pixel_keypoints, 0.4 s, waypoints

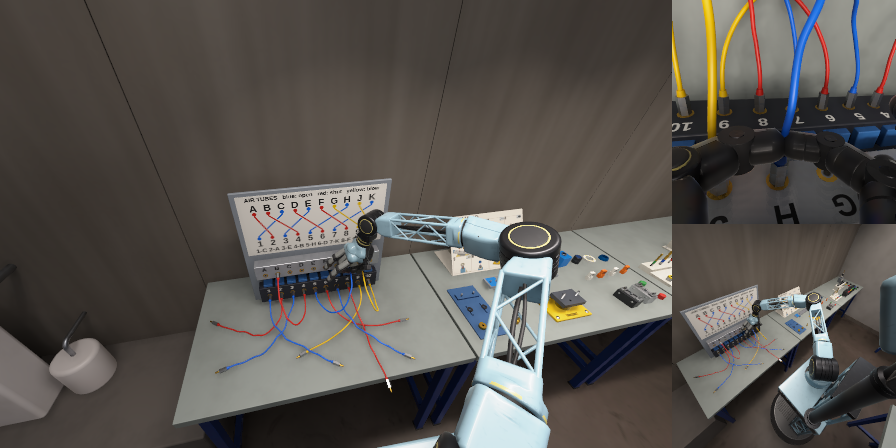R 58 202 1116, -26 75 61, -94 -6 -33, 0, tips 0 -11 157, 30 95 176, 0 8 159, -30 95 176. Base. Head -9 36. Camera 1003, 0 -81 -58

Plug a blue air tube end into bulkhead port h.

R522542497517571499509571495t500489502i500530481m500512501r500525485 B501500500 E499500
